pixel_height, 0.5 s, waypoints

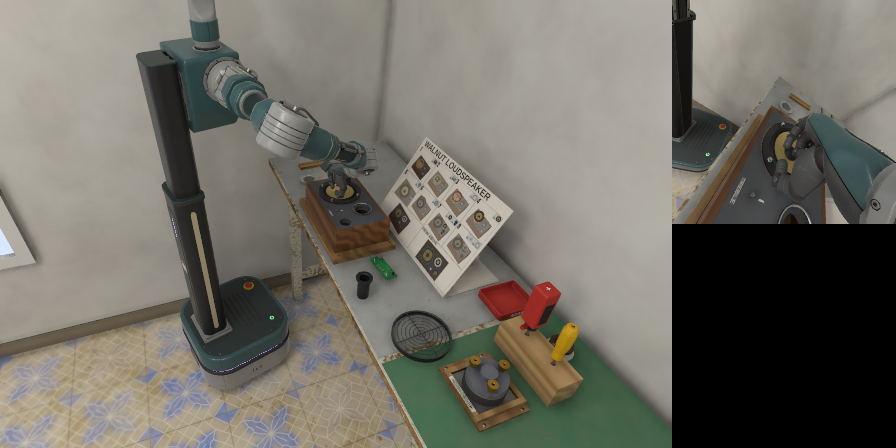R 22 766 1135, -11 99 6, -36 -10 93, 9, tips 18 30 106, 18 64 108, 6 44 74, -10 41 66, -21 39 59. Base. Camera 898, 2 62 79, 100 -3 0

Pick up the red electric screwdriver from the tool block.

R335187146500500500501t500500500i500500500m500500500r500500500l500500500 B500500500
